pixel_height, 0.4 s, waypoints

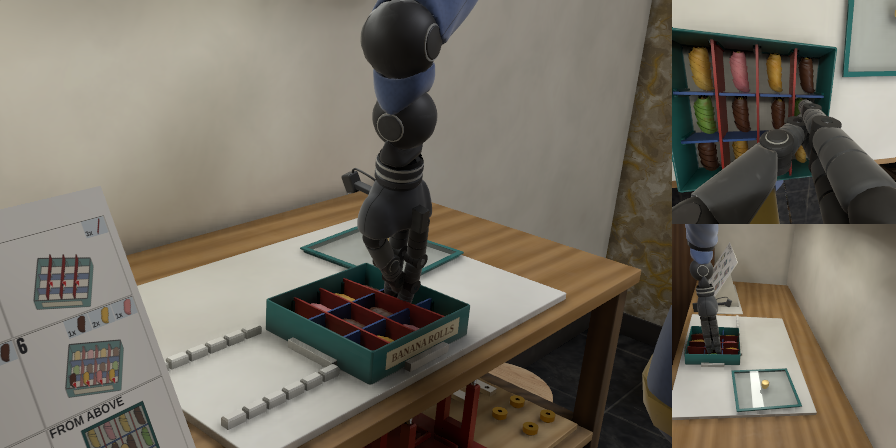R 94 466 1031, 0 97 24, 70 -18 69, 0, tips 0 27 174, 15 30 192, -15 24 190. Base. Camera 533, 2 34 94, 100 -5 0

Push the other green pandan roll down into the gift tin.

R392269092487500487500t500515490i500489499m500487499 B500500500
